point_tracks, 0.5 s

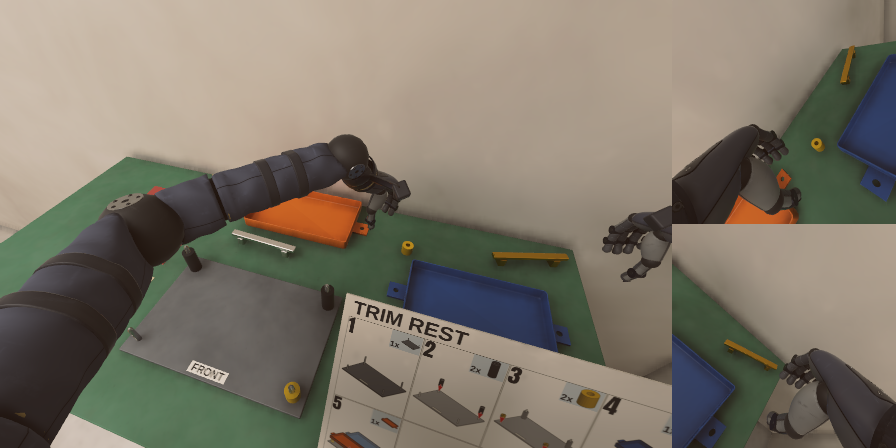R 510 65 553, 0 71 71, 19 -69 69, 48, tips 15 15 125, 21 79 125, 4 78 126, -12 79 122, -28 81 110. L 100 -17 690, 0 71 70, -69 51 -52, 49, tips 15 -15 125, 21 -79 125, 4 -79 125, -12 -79 122, -27 -80 110. Base. Head 3 45. Camera 617, 0 -71 -71
0: (670.5, 210.0, 0.469)
1: (628.0, 274.8, 0.530)
2: (610.9, 245.2, 0.577)
3: (0.015, 0.015, 0.125)
4: (0.021, 0.079, 0.125)
5: (0.004, 0.078, 0.126)
6: (-0.012, 0.079, 0.122)
7: (-0.028, 0.081, 0.110)
10: (385.9, 170.9, 0.606)
11: (370.2, 223.4, 0.672)
12: (389.0, 208.1, 0.708)
13: (0.015, -0.015, 0.125)
14: (0.021, -0.079, 0.125)
15: (0.004, -0.079, 0.125)
16: (-0.012, -0.079, 0.122)
17: (-0.027, -0.080, 0.110)
base: (0.000, 0.000, 0.000)
head: (0.053, 0.785)

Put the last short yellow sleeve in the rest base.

0: (668.7, 209.0, 0.469)
1: (626.5, 273.8, 0.530)
2: (609.6, 244.3, 0.578)
4: (0.021, 0.079, 0.126)
6: (-0.012, 0.078, 0.122)
7: (-0.027, 0.081, 0.110)
10: (383.9, 170.7, 0.606)
11: (368.3, 223.2, 0.673)
12: (387.3, 207.8, 0.708)
17: (-0.027, -0.081, 0.109)
base: (0.000, 0.000, -0.084)
